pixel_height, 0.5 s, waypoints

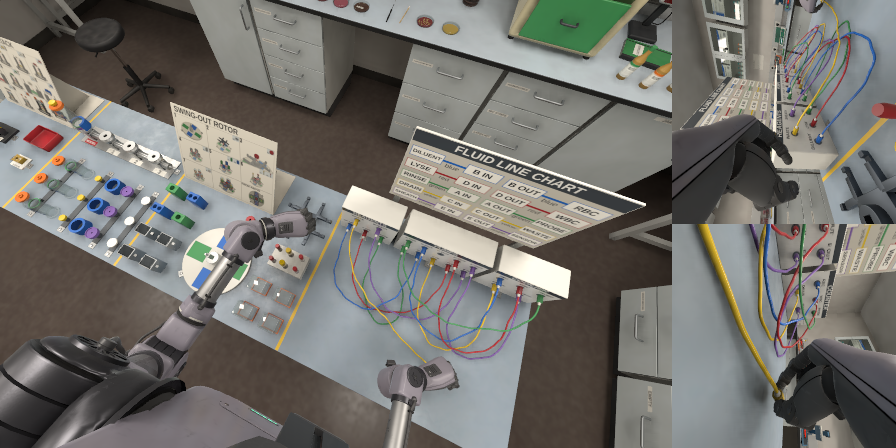R 346 902 -164, 61 63 -49, 73 -20 65, 0, tips 12 36 124, 21 59 125, 5 44 63, -12 42 56, -28 39 51. L -93 760 311, 31 69 66, -95 22 23, 11, tips 15 -28 125, 22 -65 125, 5 -44 74, -11 -40 66, -27 -38 59. Base. Camera 926, 0 93 36, 100 0 0

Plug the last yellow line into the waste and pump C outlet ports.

R449381040502495499501t504508498i499490497m500500499r500500500l500500500 L306219167500500500501t500500500i500500500m500500500r500500500l500500500 B500499500
